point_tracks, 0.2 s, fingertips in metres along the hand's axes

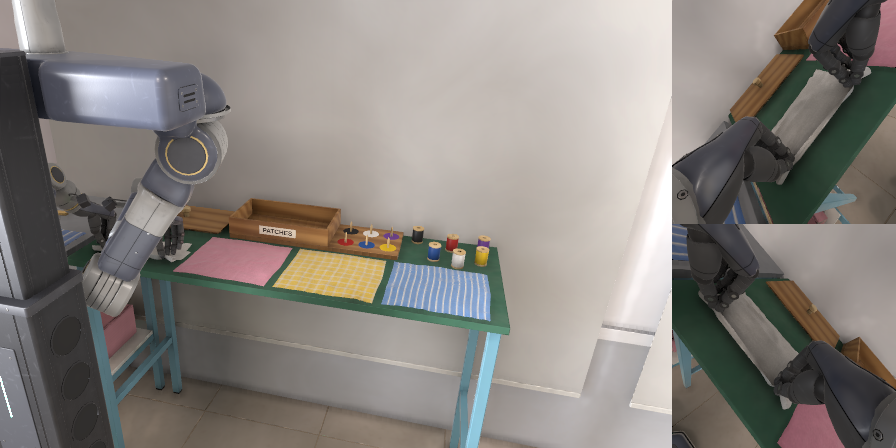R -460 72 1298, -4 92 40, -12 -40 91, 0, tips 15 40 126, 21 50 125, 4 48 127, -13 47 122, -28 49 109. L -626 52 1331, -4 92 40, -55 31 -78, 0, tips 14 -43 125, 22 -49 125, 4 -49 126, -13 -46 122, -28 -48 109. Base. Camera 631, 4 -92 -40
0: (156.5, 208.3, 1.250)
1: (160.7, 252.0, 1.289)
2: (162.2, 248.6, 1.307)
3 thumb: (0.015, 0.040, 0.126)
4 index: (0.021, 0.050, 0.125)
5 middle: (0.004, 0.048, 0.127)
6 ring: (-0.013, 0.047, 0.122)
7 little: (-0.028, 0.049, 0.109)
10: (97.6, 200.7, 1.283)
11: (101.1, 243.3, 1.323)
12: (107.8, 240.7, 1.339)
13 thumb: (0.014, -0.043, 0.125)
14 index: (0.022, -0.049, 0.125)
15 middle: (0.004, -0.049, 0.126)
16 ring: (-0.013, -0.046, 0.122)
17 little: (-0.028, -0.048, 0.109)
base: (0.000, 0.000, 0.000)

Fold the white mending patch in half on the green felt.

0: (154.9, 211.1, 1.245)
1: (159.2, 255.0, 1.283)
2: (160.7, 251.5, 1.302)
3 thumb: (0.017, 0.060, 0.119)
4 index: (0.020, 0.040, 0.122)
5 middle: (0.005, 0.043, 0.124)
6 ring: (-0.013, 0.046, 0.122)
10: (95.7, 203.1, 1.278)
11: (99.2, 245.8, 1.318)
12: (105.9, 243.2, 1.333)
13 thumb: (0.017, -0.058, 0.119)
14 index: (0.020, -0.041, 0.122)
15 middle: (0.004, -0.043, 0.124)
16 ring: (-0.013, -0.047, 0.122)
17 little: (-0.028, -0.049, 0.109)
